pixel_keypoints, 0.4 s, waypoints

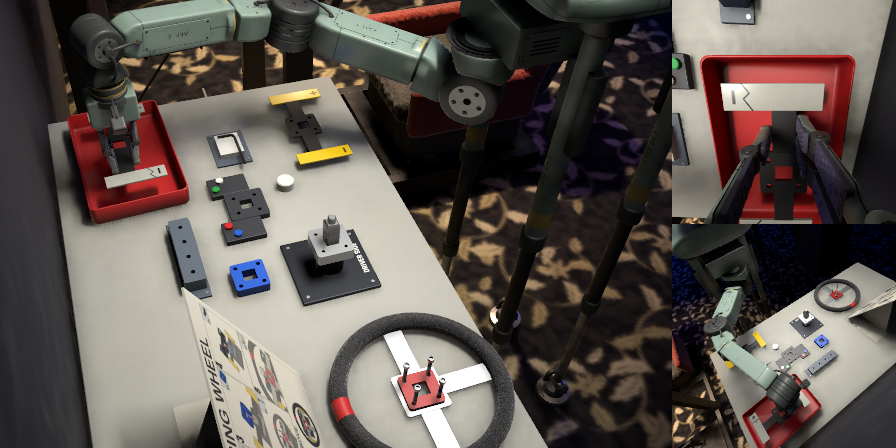R -392 -123 1394, -3 70 71, -93 24 -27, 27. Base. Camera 1844, 4 -70 -71

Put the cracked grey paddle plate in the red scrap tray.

R276323501294400499282403504 B500500500
